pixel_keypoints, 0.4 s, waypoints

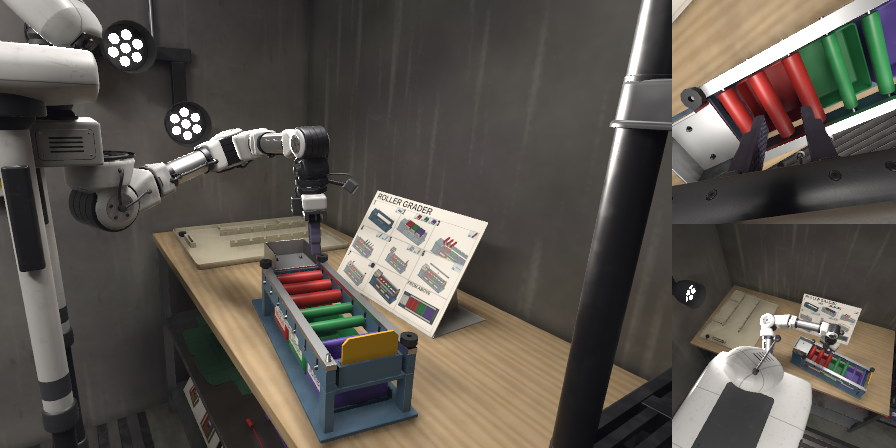R -46 48 939, 3 96 27, 15 26 -95, 36. Base. Camera 516, 4 -96 -27

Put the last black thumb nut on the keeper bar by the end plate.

R442432622445500616447509624 B500500500
